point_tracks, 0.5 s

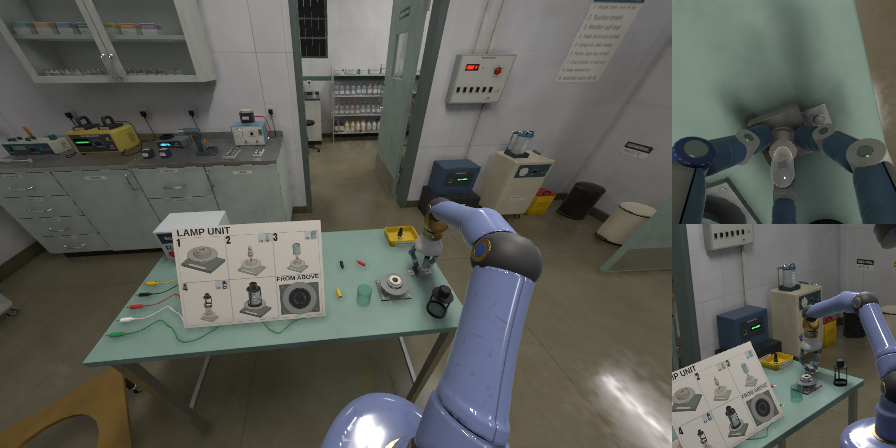R 316 159 828, 0 81 59, 68 43 -60, 19, tips 0 -19 147, 15 9 147, -13 8 147. Camera 1467, 0 -81 -59
0: (428.6, 241.4, 0.758)
1: (415.8, 263.2, 0.840)
2: (425.4, 269.0, 0.817)
3: (0.000, -0.019, 0.147)
4: (0.015, 0.009, 0.147)
5: (-0.013, 0.008, 0.147)

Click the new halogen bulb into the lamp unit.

0: (430.2, 236.2, 0.745)
1: (419.4, 260.2, 0.822)
2: (424.4, 263.2, 0.810)
3: (0.000, 0.001, 0.137)
4: (-0.009, -0.005, 0.131)
5: (0.009, -0.006, 0.131)
